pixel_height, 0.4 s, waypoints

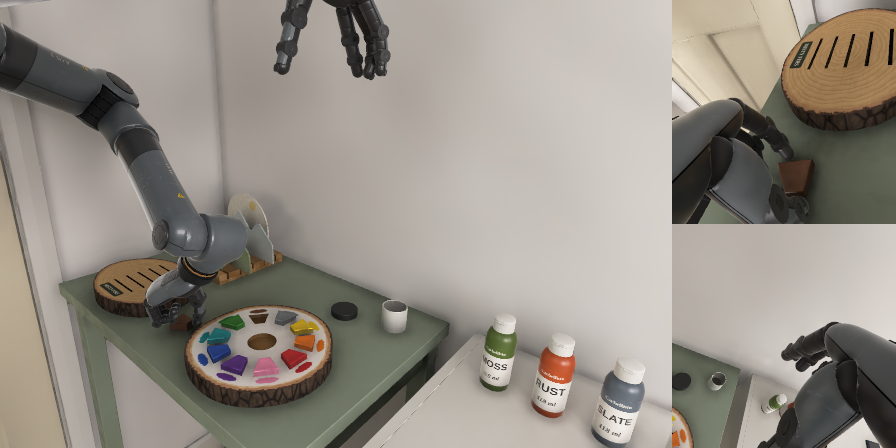R -13 -14 564, 0 100 0, 83 0 55, 96, tips 17 -13 122, 29 106 123, 6 107 125, -18 107 121. L -273 432 684, 4 97 24, 100 -5 2, 22, tips 17 -19 123, 26 -72 125, 6 -44 75, -13 -40 67. Camera 453, 1 33 95, 100 -3 0

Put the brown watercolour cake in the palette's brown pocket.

R325064467t500500500 L180319020500500500494t500496500i500504500m500500500r500500499
